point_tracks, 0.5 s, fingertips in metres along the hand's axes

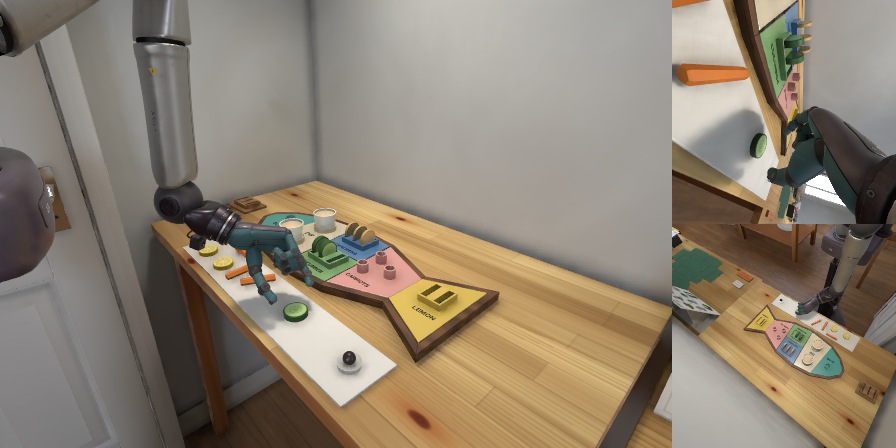R -79 110 633, 49 83 -26, 77 -27 57, 40, tips 15 9 124, 15 84 125, 6 44 74, -10 40 66, -21 39 59. Base. Camera 413, -2 -91 -40
0: (259.1, 228.5, 0.665)
1: (274.4, 293.1, 0.616)
2: (303.4, 280.2, 0.651)
3 thumb: (0.015, 0.009, 0.124)
4 index: (0.015, 0.084, 0.125)
5 middle: (0.006, 0.044, 0.074)
6 ring: (-0.010, 0.040, 0.066)
7 little: (-0.021, 0.039, 0.059)
base: (0.000, 0.000, 0.000)

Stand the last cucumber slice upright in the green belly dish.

0: (261.6, 243.4, 0.677)
1: (276.8, 307.8, 0.629)
2: (305.0, 294.5, 0.663)
7 little: (-0.021, 0.040, 0.059)
